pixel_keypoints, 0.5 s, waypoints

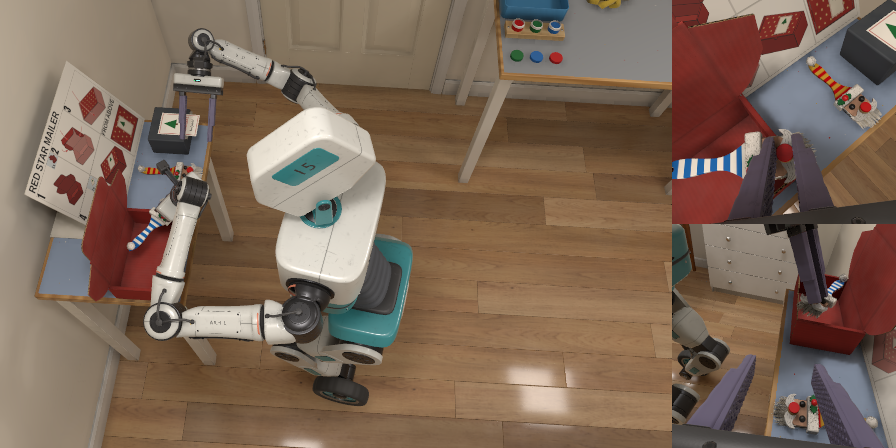R -390 -245 1717, -9 98 17, -100 -8 -5, 64. L -453 -59 1650, -47 6 88, 57 -74 36, 18. Base. Camera 2422, 2 -43 -90

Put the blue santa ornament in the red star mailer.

R347314507364376520339378519 L336465503323478495320487498 B500500500
